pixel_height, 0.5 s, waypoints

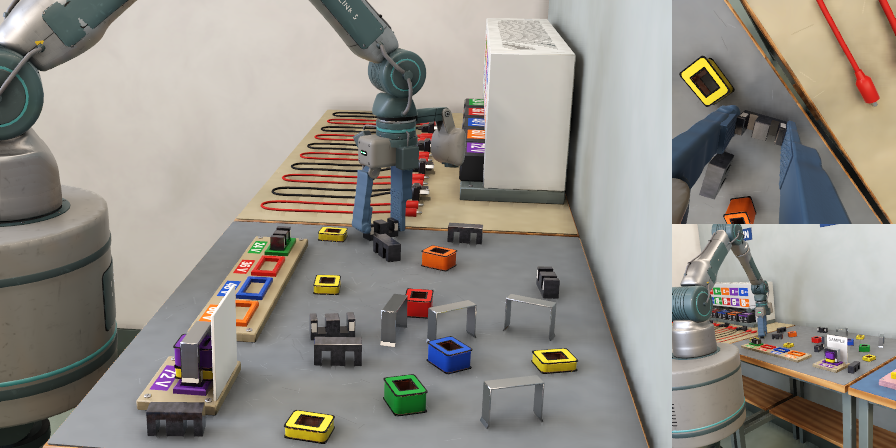R 99 460 1501, 1 100 0, 87 -1 49, 54. Camera 481, 0 29 96, 100 0 0

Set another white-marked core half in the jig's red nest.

R374197072500478500476
